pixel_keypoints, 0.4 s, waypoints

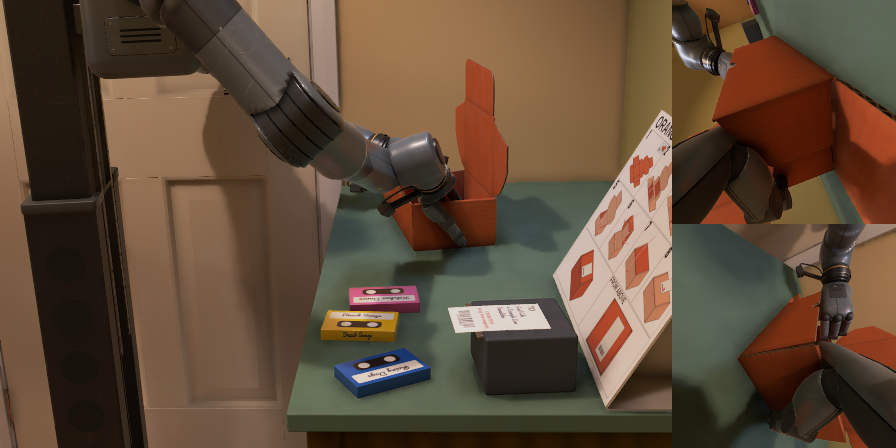R 210 19 1623, 56 75 34, -12 -33 94, 26, tips 17 25 123, 25 66 124, 6 68 124, -15 69 121. L 224 -88 1802, 95 21 25, -21 -20 96, 0, tips 15 -37 107, 24 -50 109, 6 -45 64, -14 -43 56. Base. Camera 544, -4 -95 -31

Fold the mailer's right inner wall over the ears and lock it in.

R583451504624536501617522505t500501500i501511502m500499500r500499500 L557414501613433501617435501t505483490i499515488m500500500r500500500 B500500500
